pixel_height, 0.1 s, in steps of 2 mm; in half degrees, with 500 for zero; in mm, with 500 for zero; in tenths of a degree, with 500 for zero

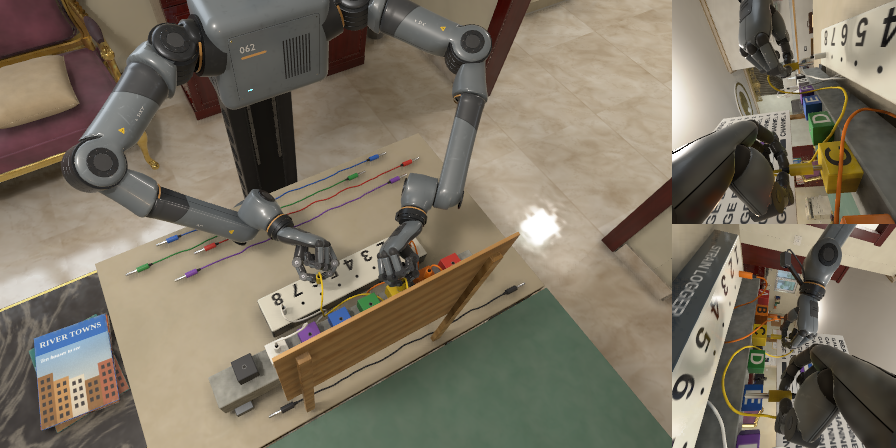R -8 903 396, 22 39 -89, 91 -40 5, 0, tips 15 33 107, 25 55 109, 6 45 63, -14 43 57. L 175 879 377, 29 42 -86, 85 30 44, 0, tips 17 -36 108, 25 -53 109, 6 -44 75, -13 -40 67. Base. Camera 1896, 3 86 52, 100 -3 0

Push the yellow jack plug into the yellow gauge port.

R319280496500500500499t504512494i499488492m500500500r500500500 L403287503500500500500t501494497i499508496m500500497r500500497 B500500500
